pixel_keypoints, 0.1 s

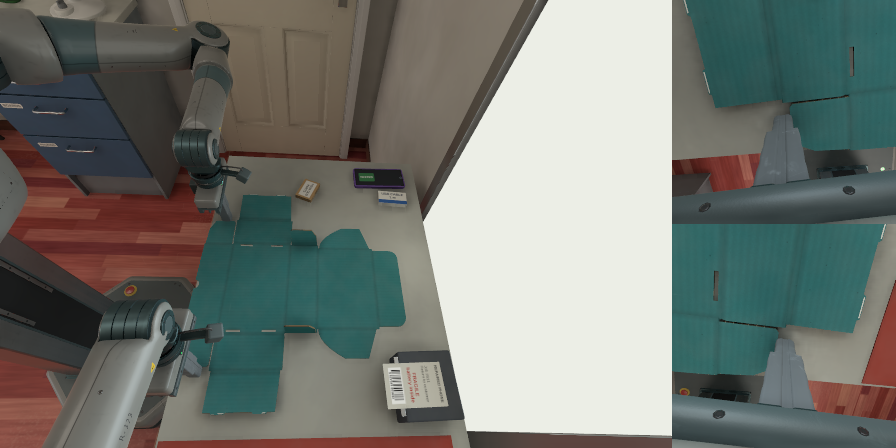R -288 297 616, -8 61 79, 2 79 -61, 0. L -297 -21 827, -8 50 86, 3 87 -50, 0. Base. Camera 713, 8 -55 -83

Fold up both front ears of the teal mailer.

R336672482357696481355712479 L375446461387490469388479469
